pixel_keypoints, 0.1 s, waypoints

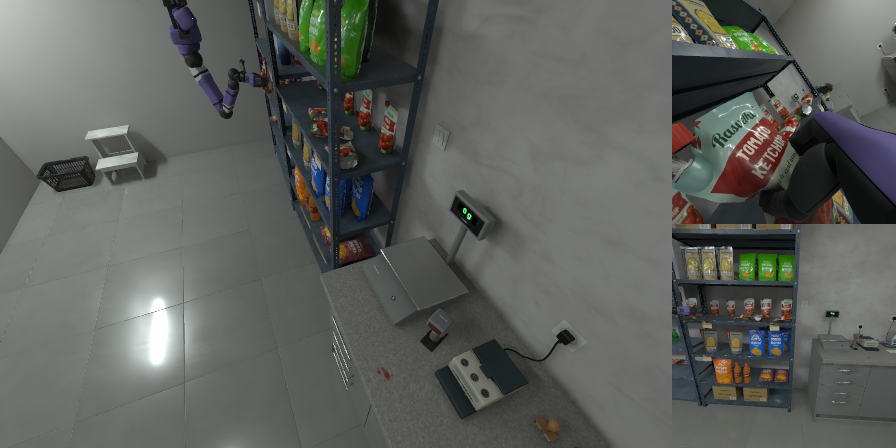R -450 -940 1865, 96 -3 27, 23 58 -78, 41, tips 16 11 123, 20 68 123, 4 65 124, -13 69 120, -28 61 108. Base. Camera 1101, 0 -70 -71

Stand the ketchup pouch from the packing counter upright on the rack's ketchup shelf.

R418279513436280512437281521t499509498i500495499m500497499r500498500l500499500 B500500500
